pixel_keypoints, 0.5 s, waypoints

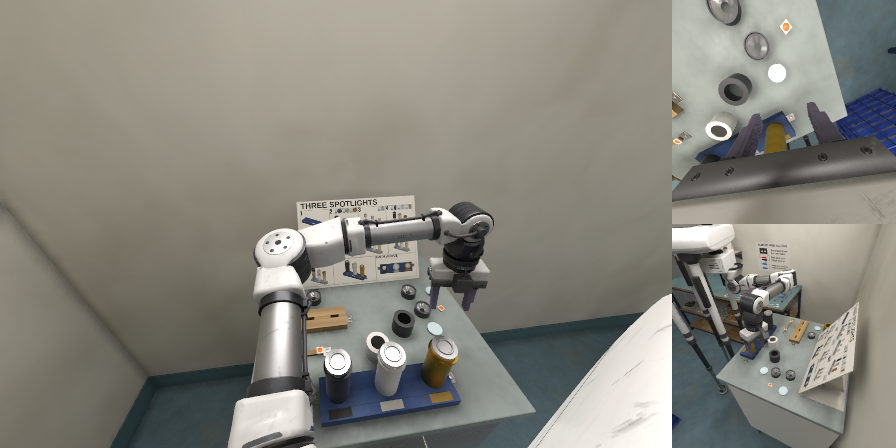R 275 193 543, 7 88 46, 99 0 -15, 63. Base. Camera 1486, 0 -86 -51

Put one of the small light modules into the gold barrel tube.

R620560656596596682624622615 B500500500
